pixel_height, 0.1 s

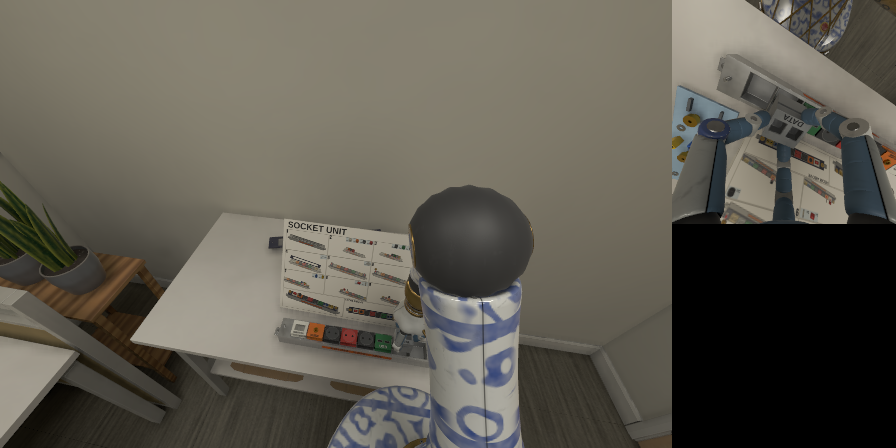R 184 700 313, 0 100 0, -98 0 18, 42, tips 0 -26 146, 27 16 146, -25 15 146. Base. Camera 811, 0 69 73, 100 0 0

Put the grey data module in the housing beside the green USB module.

R405335110501500501485t500504499i489496497m511498497 B500500500
